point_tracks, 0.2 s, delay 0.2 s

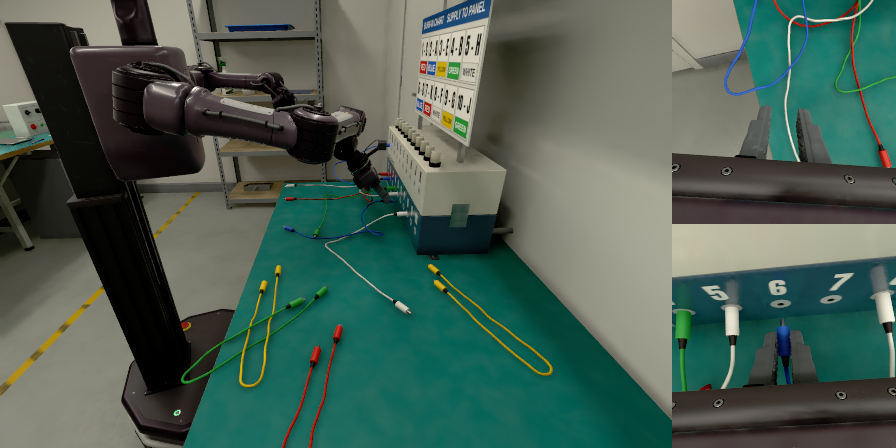R 156 -81 1000, 63 69 36, 1 46 -89, 11. L -74 -281 1221, 56 80 21, -32 44 -84, 24. Base. Camera 449, -2 -89 -46
0: (362.1, 167.9, 0.956)
1: (384.6, 195.0, 1.014)
2: (386.1, 198.9, 0.986)
10: (296.8, 121.3, 1.196)
11: (313.2, 150.3, 1.202)
12: (317.5, 147.4, 1.239)
base: (0.000, 0.000, 0.000)

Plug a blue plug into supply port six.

0: (366.7, 166.5, 0.955)
1: (388.4, 194.9, 1.008)
2: (389.5, 197.4, 0.990)
10: (296.8, 121.3, 1.195)
11: (313.3, 150.3, 1.202)
12: (317.5, 147.4, 1.239)
